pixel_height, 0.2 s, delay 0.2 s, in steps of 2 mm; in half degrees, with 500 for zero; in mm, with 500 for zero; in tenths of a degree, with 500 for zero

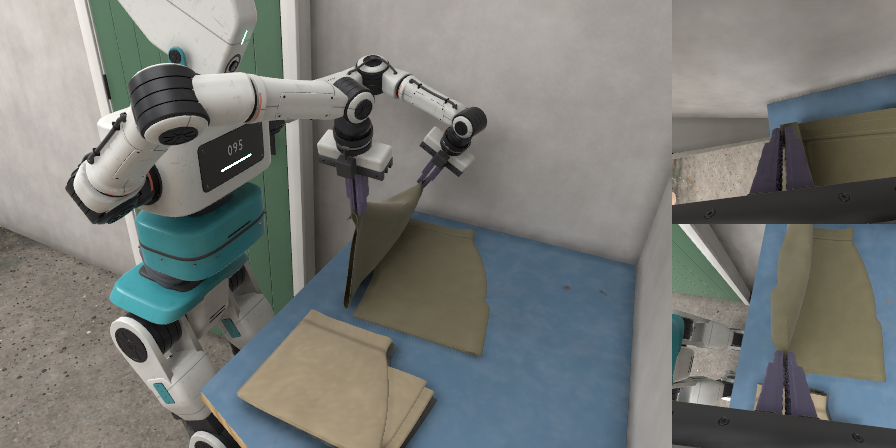R 48 473 893, 9 94 34, 88 8 -46, 4. L 248 586 1265, -26 81 52, 77 50 -40, 5. Base. Camera 1533, 0 50 87, 100 -1 0

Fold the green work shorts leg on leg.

R365211526500500500496 L425181471500500500498
